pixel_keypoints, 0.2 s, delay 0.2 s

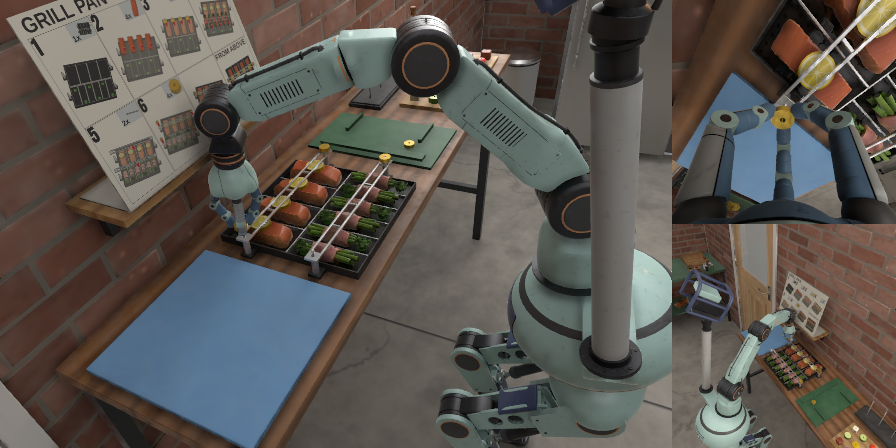R -193 -2 1011, 2 76 65, 97 16 -21, 21, tips 0 -19 146, 16 8 146, -16 9 146. Base. Camera 692, -10 -78 -62

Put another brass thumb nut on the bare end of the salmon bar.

R397428504400498502411501505t500511495i489491494m511492494 B500500500
